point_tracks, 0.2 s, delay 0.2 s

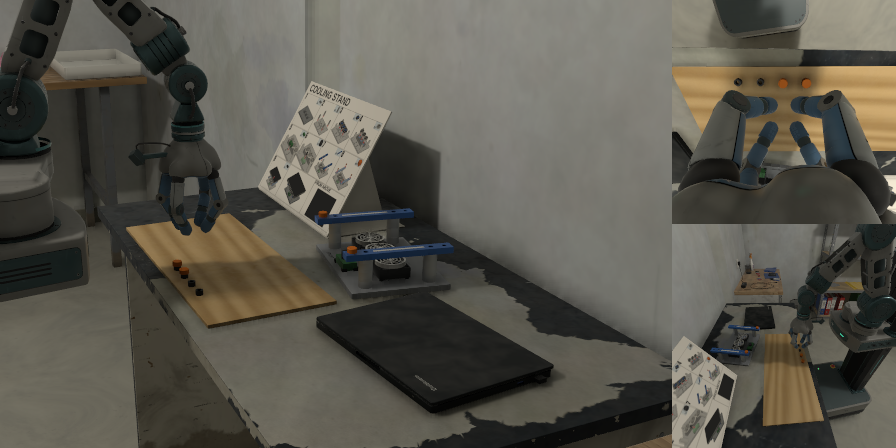R -266 -4 1666, 0 95 32, 32 -30 90, 31, tips 0 -25 158, 26 0 158, 0 25 158, -25 0 157. Base. Camera 641, 1 -95 -32
0: (188.6, 158.2, 1.627)
1: (185.3, 225.2, 1.643)
2: (198.2, 216.9, 1.688)
3: (0.000, -0.025, 0.158)
4: (0.026, 0.000, 0.158)
5: (0.000, 0.025, 0.158)
6: (-0.025, 0.000, 0.157)
base: (0.000, 0.000, 0.000)

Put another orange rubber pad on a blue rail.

0: (177.8, 160.5, 1.618)
1: (174.2, 227.8, 1.633)
2: (187.2, 219.5, 1.679)
